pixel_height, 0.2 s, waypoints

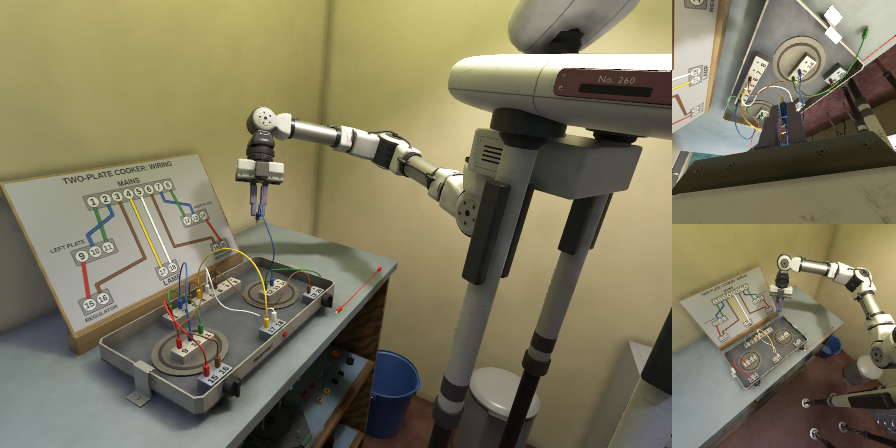R -164 318 890, 5 90 -43, 95 8 30, 10. Base. Camera 539, 3 35 94, 100 -9 0

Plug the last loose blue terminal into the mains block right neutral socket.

R239218210481505490490 B500500500
